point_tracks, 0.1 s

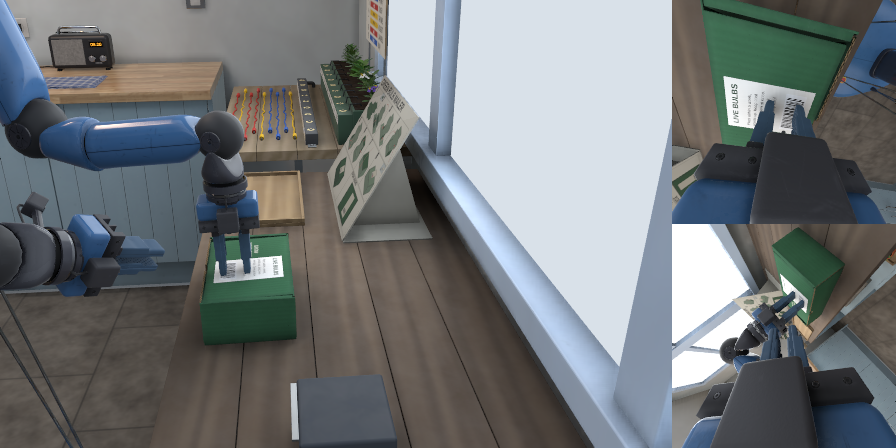R -258 43 884, 56 3 83, -49 82 30, 14. L -169 68 1072, 4 91 41, -99 9 -10, 28. Base. Camera 1447, -1 -91 -41
0: (68.5, 254.8, 0.785)
1: (152.5, 244.2, 0.879)
2: (142.5, 264.2, 0.889)
10: (226.0, 197.2, 1.023)
11: (219.4, 265.2, 1.070)
12: (248.5, 262.5, 1.074)
base: (0.000, 0.000, 0.000)

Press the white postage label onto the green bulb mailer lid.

0: (70.2, 255.2, 0.785)
1: (154.0, 244.7, 0.879)
2: (144.0, 264.7, 0.889)
10: (227.3, 201.2, 1.026)
11: (220.5, 268.9, 1.072)
12: (249.5, 266.3, 1.077)
